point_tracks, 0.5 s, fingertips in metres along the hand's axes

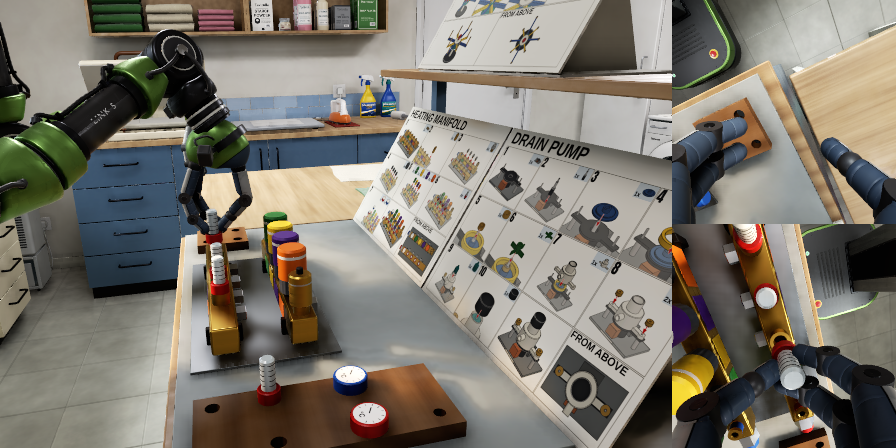R -182 -3 810, -9 96 28, -99 -6 -9, 0, tips 0 -10 144, 12 15 146, -12 -2 142. L -281 -130 1165, 2 95 30, 28 -29 91, 60, tips 0 39 145, 12 -38 147, -12 -38 147. Base. Camera 377, -2 -95 -30
0: (217.1, 142.2, 0.776)
1: (221.8, 221.6, 0.811)
2: (208.4, 220.8, 0.809)
3 thumb: (0.000, -0.010, 0.144)
4 index: (0.012, 0.015, 0.146)
5 middle: (-0.012, -0.002, 0.142)
10: (200.7, 107.1, 1.129)
11: (215.0, 159.8, 1.201)
12: (196.7, 166.8, 1.128)
13 thumb: (0.000, 0.039, 0.145)
14 index: (0.012, -0.038, 0.147)
15 middle: (-0.012, -0.038, 0.147)
base: (0.000, 0.000, 0.000)

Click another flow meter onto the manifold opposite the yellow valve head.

0: (217.4, 147.8, 0.777)
1: (222.2, 226.8, 0.812)
2: (208.9, 225.9, 0.811)
3 thumb: (0.000, -0.003, 0.142)
4 index: (0.012, 0.001, 0.141)
5 middle: (-0.012, -0.001, 0.143)
10: (200.7, 107.0, 1.128)
11: (215.0, 159.7, 1.201)
12: (196.5, 166.7, 1.127)
